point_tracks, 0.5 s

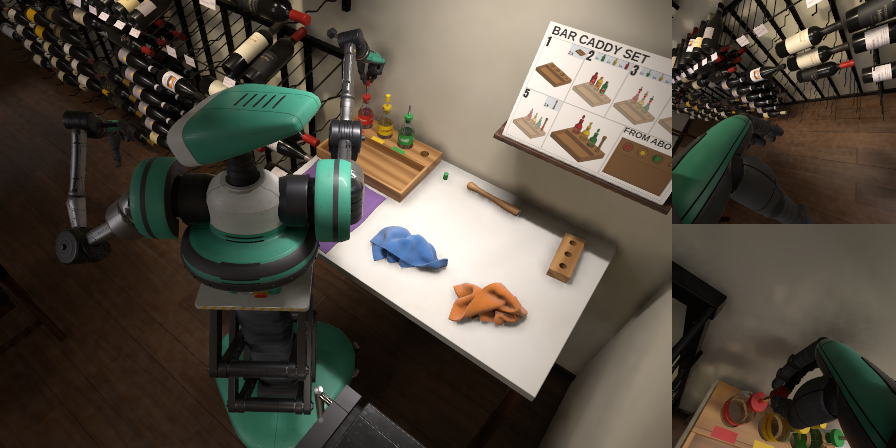R 108 -499 1633, 0 64 77, 70 -55 45, 6, tips 15 36 124, 23 55 125, 5 58 125, -10 43 55, -22 42 51. L -650 -226 1458, 1 64 77, -3 77 -64, 96, tips 15 12 123, 21 -106 124, 4 -106 125, -13 -107 122, -28 -104 102. Base. Camera 1169, -1 -64 -77
0: (368.1, 46.1, 1.541)
1: (363.8, 79.9, 1.627)
2: (368.8, 76.8, 1.639)
3: (0.015, 0.036, 0.124)
4: (0.023, 0.055, 0.125)
5: (0.005, 0.058, 0.125)
6: (-0.010, 0.043, 0.055)
7: (-0.022, 0.042, 0.051)
10: (109.0, 117.9, 1.366)
11: (117.4, 162.5, 1.420)
12: (129.5, 137.4, 1.495)
13: (0.015, 0.012, 0.123)
14: (0.021, -0.106, 0.124)
15: (0.004, -0.106, 0.125)
16: (-0.013, -0.107, 0.122)
17: (-0.028, -0.104, 0.102)
base: (0.000, 0.000, 0.000)

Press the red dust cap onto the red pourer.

0: (367.9, 47.7, 1.545)
1: (364.2, 80.9, 1.633)
2: (368.1, 78.6, 1.642)
3: (0.017, 0.054, 0.118)
4: (0.021, 0.045, 0.121)
5: (0.006, 0.049, 0.120)
